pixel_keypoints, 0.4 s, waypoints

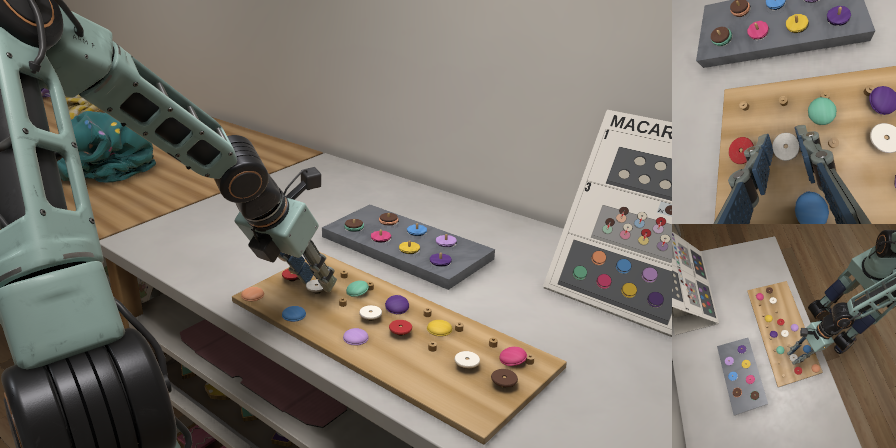R -33 82 1144, 34 55 77, 82 24 -52, 32. Camera 1421, -3 -90 -44

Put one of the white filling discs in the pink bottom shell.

R459478507476535504498546508
